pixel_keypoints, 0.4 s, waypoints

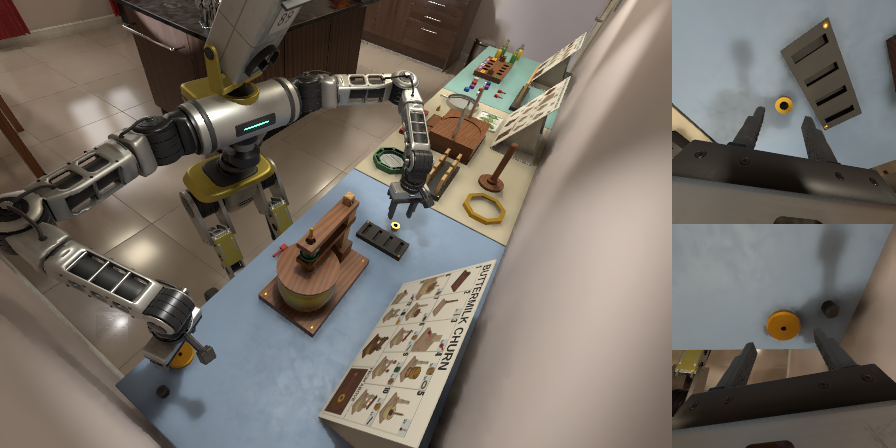R -343 267 699, -31 58 75, -32 68 -66, 80. L 205 -31 1035, -12 66 74, -98 7 -21, 52. Base. Camera 1581, 12 -66 -74

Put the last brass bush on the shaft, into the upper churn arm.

R338654500 L568461537548500534569498534 B500500500
